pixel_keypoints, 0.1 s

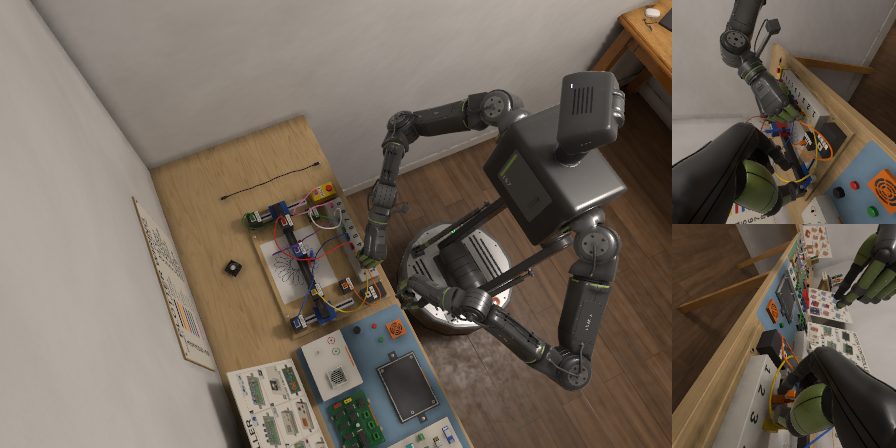R 81 116 1427, -53 55 65, 31 84 -45, 3, tips 14 34 124, 15 60 126, 7 44 70, -10 41 62, -21 39 57. L 182 210 1282, -63 53 57, 41 85 -33, 7, tips 15 -31 124, 15 -62 125, 7 -44 75, -10 -40 66, -22 -39 59. Base. Camera 1424, 3 -38 -92

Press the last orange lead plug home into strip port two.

R548525497523548498526562496t503497500i500502500m500499504r500500502l500500502 L597582500566617501563608499t500501500i500500500m500500499r500500500l500500499 B500500500
